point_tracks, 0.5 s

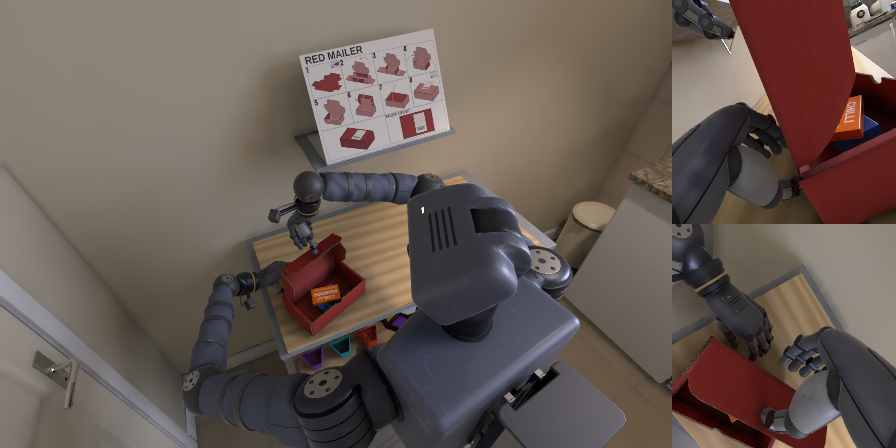R -79 65 981, 31 84 44, -61 -18 77, 54, tips 15 13 124, 21 81 126, 4 81 125, -13 82 122, -28 84 109. L -122 193 1104, 58 49 65, -61 79 -5, 34, tips 15 -23 124, 21 -71 125, 4 -71 125, -13 -72 122, -28 -74 109. Base. Camera 940, -7 -73 -69
0: (291.3, 209.4, 0.928)
1: (314.3, 249.5, 0.953)
2: (299.8, 243.3, 1.010)
3: (0.015, 0.013, 0.124)
4: (0.021, 0.081, 0.126)
5: (0.004, 0.081, 0.125)
6: (-0.013, 0.082, 0.122)
7: (-0.028, 0.084, 0.109)
10: (269.2, 269.2, 1.025)
11: (290.8, 291.3, 1.103)
12: (301.3, 277.6, 1.105)
13: (0.015, -0.023, 0.124)
14: (0.021, -0.071, 0.125)
15: (0.004, -0.071, 0.125)
16: (-0.013, -0.072, 0.122)
17: (-0.028, -0.074, 0.109)
base: (0.000, 0.000, 0.000)

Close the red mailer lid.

0: (313.9, 232.8, 0.900)
1: (332.4, 272.4, 0.945)
2: (315.2, 261.0, 0.995)
3: (0.014, 0.012, 0.124)
5: (0.004, 0.082, 0.125)
7: (-0.027, 0.084, 0.110)
10: (269.4, 269.2, 1.025)
11: (290.9, 291.3, 1.102)
12: (301.5, 277.6, 1.105)
13: (0.015, -0.022, 0.124)
14: (0.021, -0.071, 0.126)
15: (0.004, -0.072, 0.125)
17: (-0.027, -0.074, 0.109)
